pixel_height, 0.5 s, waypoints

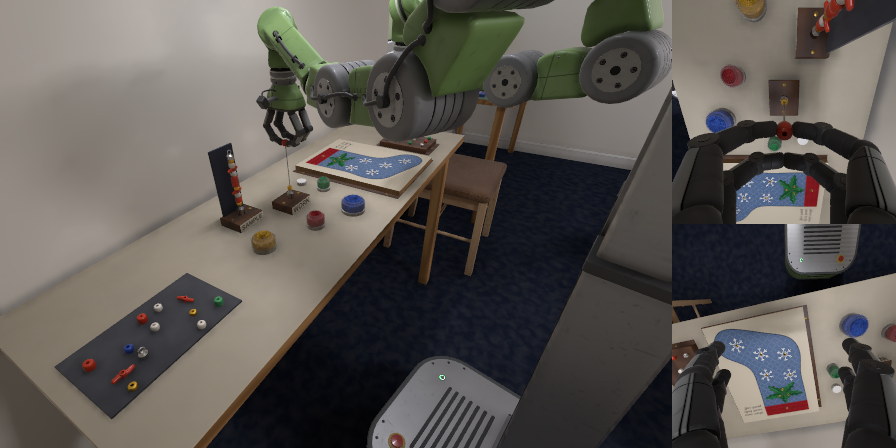R 167 289 948, 0 100 0, -67 0 -74, 126, tips 18 -74 147, 18 74 147, -18 74 147, -18 -74 147. L -125 322 855, 0 100 0, -84 0 54, 11, tips 18 14 130, 18 -13 130, -18 -6 129, -18 6 130. Base. Camera 495, -1 55 83, 100 2 0

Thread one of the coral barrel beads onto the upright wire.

R399117206 L290155139500500500489t500496498i500506497m500505497r500495497
